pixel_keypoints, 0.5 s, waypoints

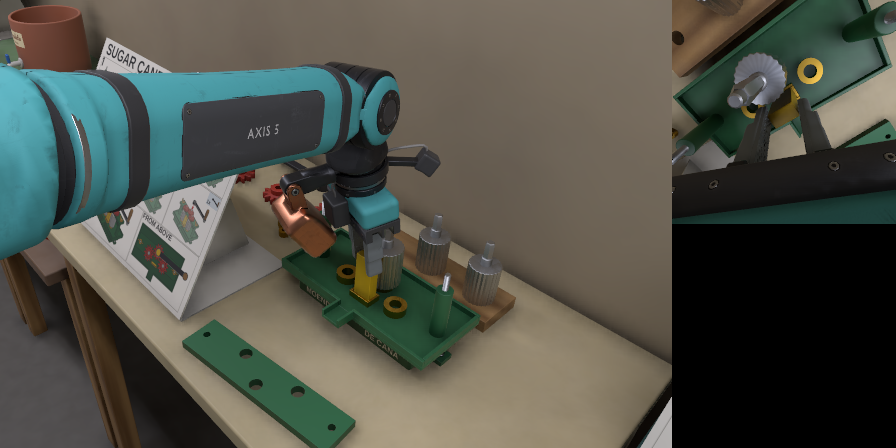R 41 44 774, 10 78 62, 41 54 -74, 30. Base. Camera 591, 4 -82 -57

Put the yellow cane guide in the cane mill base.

R523445506518533512540576498
